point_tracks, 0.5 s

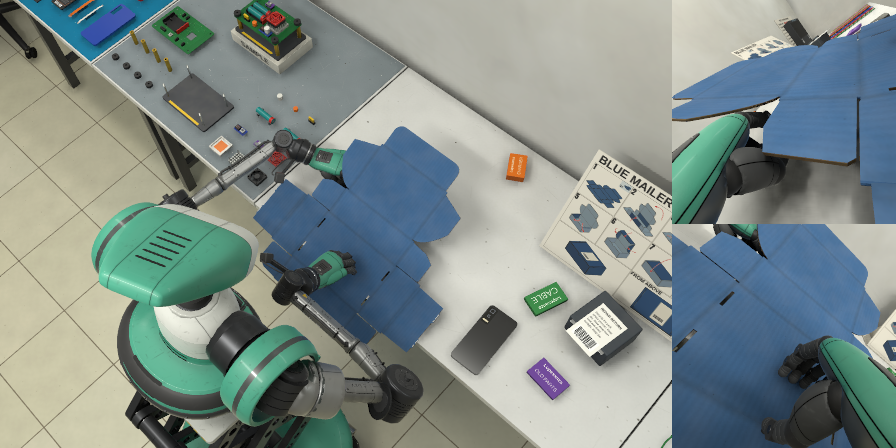R -8 124 1857, 21 34 92, 68 -73 12, 49, tips 15 15 125, 21 79 125, 4 80 125, -12 80 122, -28 82 109. L 40 -98 1996, 54 55 64, -77 2 63, 0, tips 33 -78 95, 29 -110 121, 5 -40 64, -10 -37 59, -22 -38 54. Base. Camera 1699, -7 -48 -87
0: (321.0, 258.4, 1.747)
1: (322.3, 283.0, 1.853)
2: (341.1, 262.6, 1.861)
3: (0.015, 0.015, 0.125)
4: (0.021, 0.079, 0.125)
5: (0.004, 0.080, 0.125)
6: (-0.012, 0.080, 0.122)
7: (-0.028, 0.082, 0.109)
10: (325.5, 159.1, 1.919)
11: (347.0, 186.5, 2.002)
12: (352.9, 186.0, 1.989)
13: (0.033, -0.078, 0.095)
14: (0.029, -0.110, 0.121)
15: (0.005, -0.040, 0.064)
16: (-0.010, -0.037, 0.059)
17: (-0.022, -0.038, 0.054)
base: (0.000, 0.000, 0.000)

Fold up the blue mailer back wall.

0: (329.2, 253.2, 1.764)
1: (323.2, 284.3, 1.858)
2: (342.7, 265.7, 1.879)
3: (0.015, 0.014, 0.124)
4: (0.022, 0.078, 0.125)
5: (0.004, 0.079, 0.125)
10: (321.1, 157.0, 1.903)
11: (342.4, 186.1, 1.984)
12: (348.0, 186.2, 1.970)
13: (0.034, -0.078, 0.094)
14: (0.029, -0.109, 0.122)
